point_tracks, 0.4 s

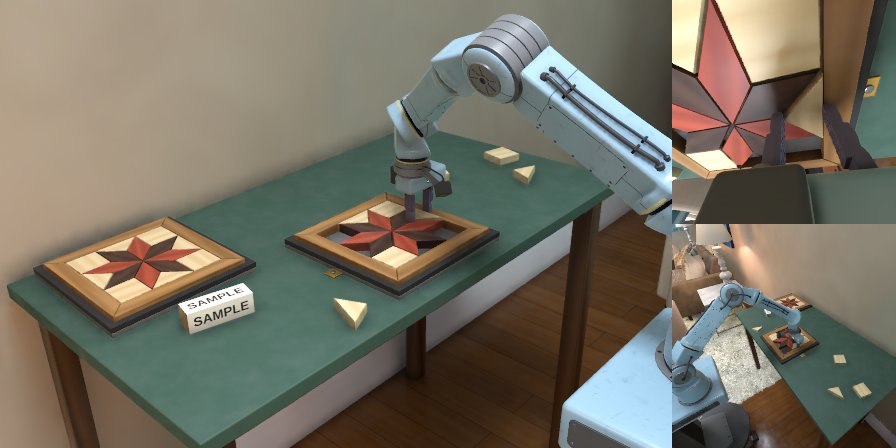R 148 -18 1434, 5 90 44, 71 -34 61, 39. Base. Camera 659, -4 -90 -44
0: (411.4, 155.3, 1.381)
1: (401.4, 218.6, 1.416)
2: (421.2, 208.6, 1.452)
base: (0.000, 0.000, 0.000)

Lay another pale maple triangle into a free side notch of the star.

0: (411.3, 155.4, 1.381)
1: (398.7, 220.0, 1.411)
2: (423.5, 207.4, 1.456)
